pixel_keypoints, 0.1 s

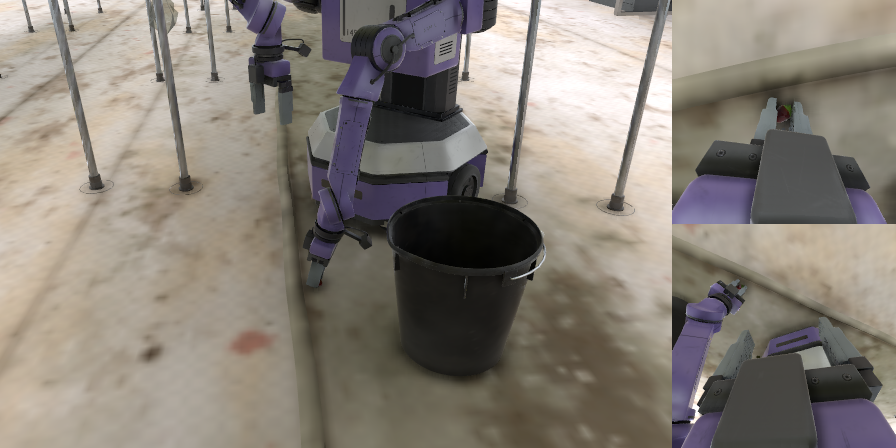R -145 -252 1301, 1 88 48, -66 -36 66, 94. L -49 127 1344, -24 82 52, 24 -47 85, 22. Camera 775, -1 -88 -48

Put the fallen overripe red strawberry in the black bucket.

R432254500 L490513498481568496477581500
